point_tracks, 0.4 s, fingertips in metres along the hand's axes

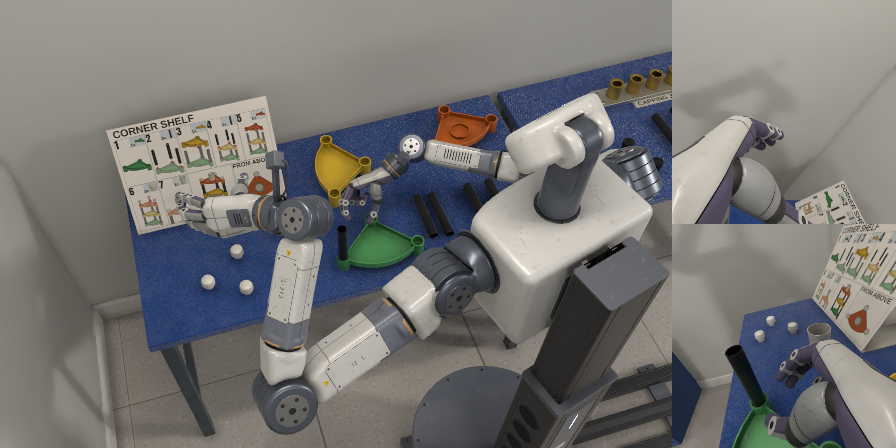R 58 -17 1871, -17 98 11, -98 -18 8, 38, tips 15 20 124, 23 73 126, 6 74 125, -10 40 66, -21 39 60. L -219 -63 1306, -37 -39 84, 91 -34 24, 96, tips 15 12 123, 21 -106 124, 4 -106 125, -13 -107 122, -28 -104 102. Base. Camera 1632, -3 -58 -81
0: (365.9, 169.9, 1.857)
1: (369.1, 218.3, 1.868)
2: (346.7, 214.3, 1.873)
3 thumb: (0.015, 0.020, 0.124)
4 index: (0.023, 0.073, 0.126)
5 middle: (0.006, 0.074, 0.125)
6 ring: (-0.010, 0.040, 0.066)
7 little: (-0.021, 0.039, 0.060)
10: (228.8, 213.1, 1.205)
11: (242.7, 177.2, 1.320)
12: (180.8, 198.5, 1.292)
13 thumb: (0.015, 0.012, 0.123)
14 index: (0.021, -0.106, 0.124)
15 middle: (0.004, -0.106, 0.125)
16 ring: (-0.013, -0.107, 0.122)
17 little: (-0.028, -0.104, 0.102)
base: (0.000, 0.000, 0.000)

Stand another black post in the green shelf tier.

0: (390.2, 161.8, 1.819)
1: (395.9, 203.5, 1.886)
2: (373.4, 202.4, 1.882)
7 little: (-0.021, 0.039, 0.059)
10: (228.9, 213.0, 1.205)
11: (242.7, 177.2, 1.320)
12: (180.8, 198.5, 1.292)
